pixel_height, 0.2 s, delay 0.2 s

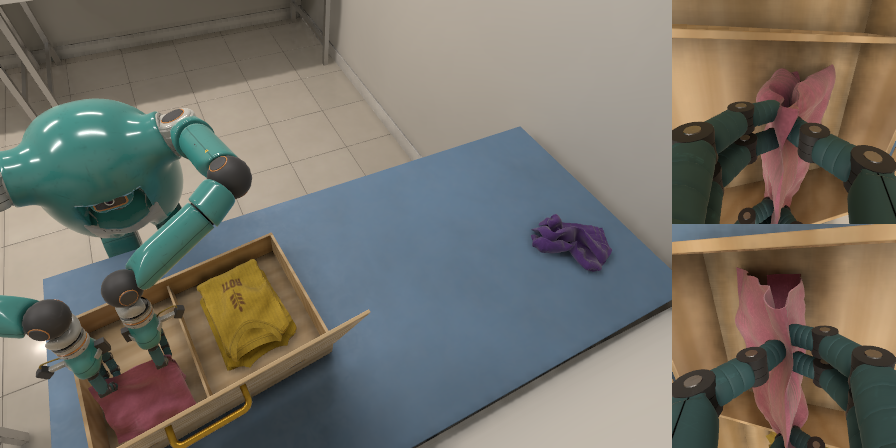R -440 917 198, 18 95 -25, -48 31 82, 0, tips 0 -7 142, 12 8 145, -12 10 145. L -344 917 252, 11 95 -29, 48 -31 -82, 0, tips 0 6 142, 12 -10 145, -12 -8 144. Base. Camera 1030, 4 82 57, 100 -5 0

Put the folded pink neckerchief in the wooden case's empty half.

R112375094499500499500t500522487i500481491m500480490 L162351096499499499500t500479487i500520490m500518491 B500500500
